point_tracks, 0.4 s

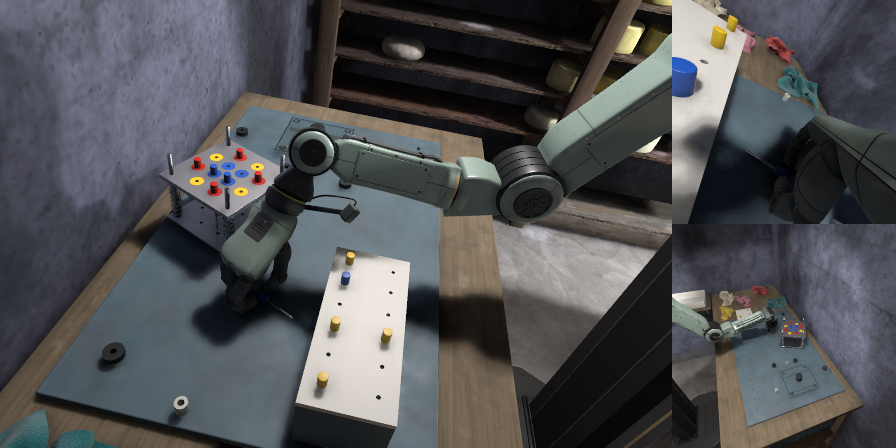R -129 124 750, -12 75 66, -65 44 -62, 10, tips 22 36 128, 24 77 130, 8 52 89, -14 48 79. Base. Camera 1493, 12 -75 -66
0: (258.3, 245.8, 0.672)
1: (264.6, 291.9, 0.760)
2: (251.0, 301.8, 0.741)
3: (0.022, 0.036, 0.128)
4: (0.024, 0.077, 0.130)
5: (0.008, 0.052, 0.089)
6: (-0.014, 0.048, 0.079)
base: (0.000, 0.000, 0.000)

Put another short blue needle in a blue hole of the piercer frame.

0: (258.4, 233.2, 0.655)
1: (264.7, 281.9, 0.743)
2: (250.9, 291.6, 0.724)
3: (0.022, 0.035, 0.128)
6: (-0.014, 0.048, 0.080)
